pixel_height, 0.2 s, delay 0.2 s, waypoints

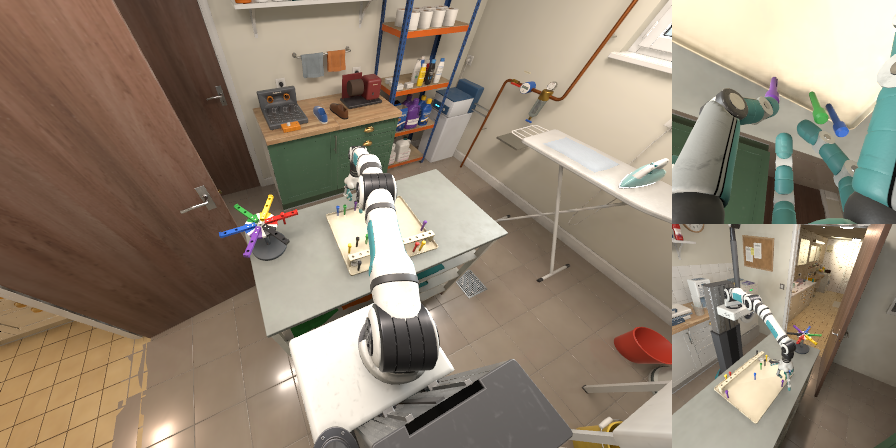R 94 815 837, 0 100 -1, -100 0 10, 27, tips 0 -22 147, 113 -37 129, 13 17 147, -13 18 146, -113 -37 129. Base. Camera 933, 0 78 63, 100 0 0

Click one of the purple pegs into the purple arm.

R355196110501503500501t500500500i500500500m500500500r500500500l500500500 B500501500
